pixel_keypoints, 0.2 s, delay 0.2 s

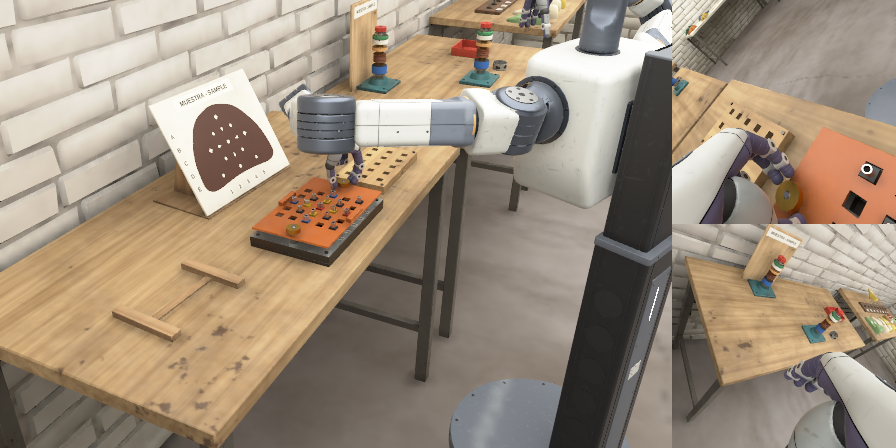R 512 -504 1712, -1 87 49, -24 -48 84, 96, tips 15 -12 123, 21 106 124, 4 106 125, -13 107 122, -28 104 102. L 17 -100 1531, -1 88 48, -80 28 -53, 36, tips 15 -21 124, 23 -72 125, 7 -73 125, -10 -40 66, -21 -39 59. Base. Camera 726, 0 -87 -49

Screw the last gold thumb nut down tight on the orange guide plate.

R704139500 L507360500505442492509425508t500500500i500500500m500500500r500500501l500500500 B500500500
